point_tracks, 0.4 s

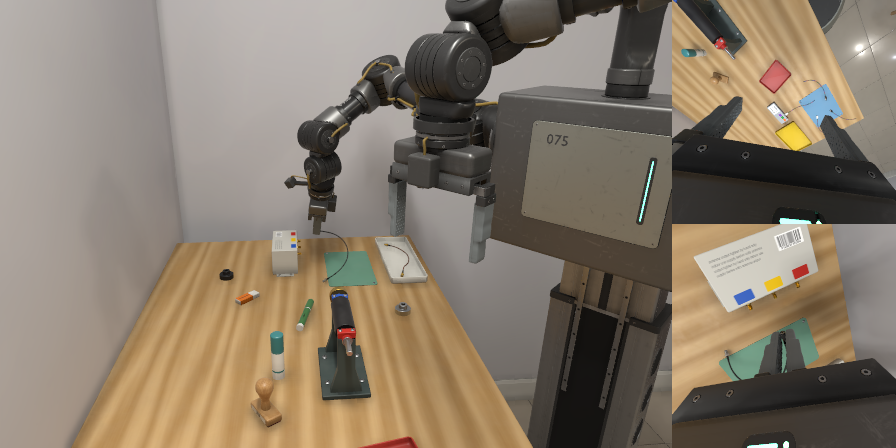R -53 12 1423, -9 75 65, 8 -65 76, 8. L 126 18 648, 0 93 36, 71 25 -66, 110. Base. Camera 635, 0 -93 -36
0: (319.2, 193.3, 1.345)
1: (315.5, 230.6, 1.413)
2: (316.6, 224.1, 1.434)
10: (440.8, 143.6, 0.605)
11: (479.7, 251.9, 0.605)
12: (393.8, 224.1, 0.691)
base: (0.000, 0.000, 0.000)

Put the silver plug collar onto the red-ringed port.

0: (308.5, 213.9, 1.393)
1: (308.5, 240.3, 1.487)
2: (308.3, 234.5, 1.498)
10: (441.4, 143.6, 0.605)
11: (480.3, 251.9, 0.605)
12: (394.4, 224.1, 0.691)
